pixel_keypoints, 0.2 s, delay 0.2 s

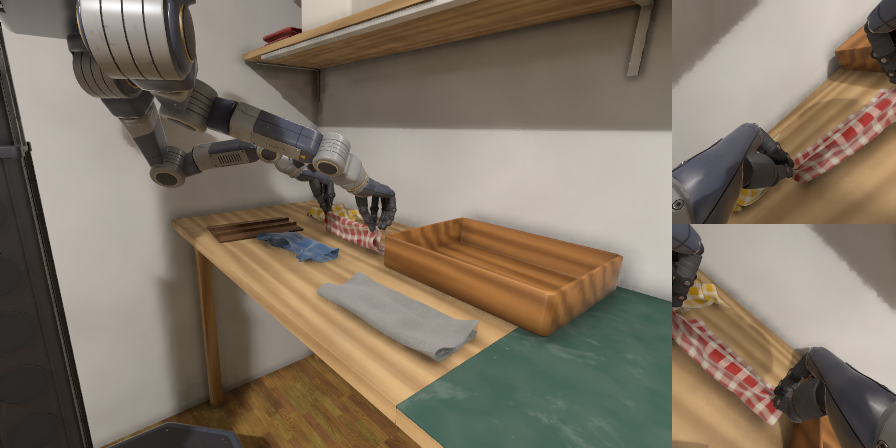R 96 -1 888, 16 90 41, 72 -39 57, 0, tips 13 35 125, 19 47 124, 5 50 125, -12 47 122, -28 49 109. L -29 -49 1055, 19 91 36, -86 33 -39, 0, tips 14 -43 125, 21 -52 126, 5 -50 127, -13 -47 121, -28 -49 109. Base. Camera 1070, 1 -96 -27

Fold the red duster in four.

R523446488527517490533512490t505526490i500489495m500494497r500500500l500500500 L473429491479489493485485493t503476490i499516494m500508496r500500500l500500500 B500500500
